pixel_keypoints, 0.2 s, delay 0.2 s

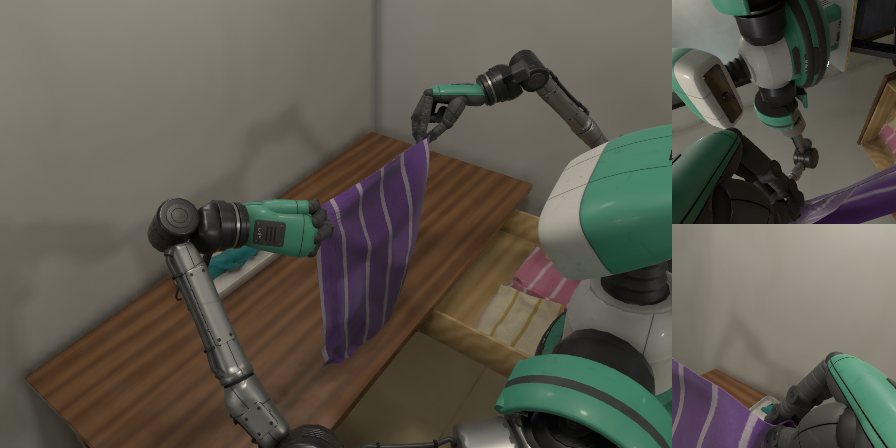R 160 -158 979, -47 85 22, -86 -50 8, 0, tips 15 41 125, 24 48 125, 6 48 125, -10 43 56, -22 41 51. L -27 4 779, 41 -20 89, -90 -25 35, 0, tips 15 -42 124, 23 -47 125, 6 -44 124, -10 -43 56, -22 -42 51. Base. Camera 1708, -4 -78 -62

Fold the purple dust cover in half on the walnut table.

R619300512590390511581382511t504531485i496486494m498486492r500500500l501499501 L446548513477517514489521515t503471486i495514493m499511493r500501500l501501500 B500500500
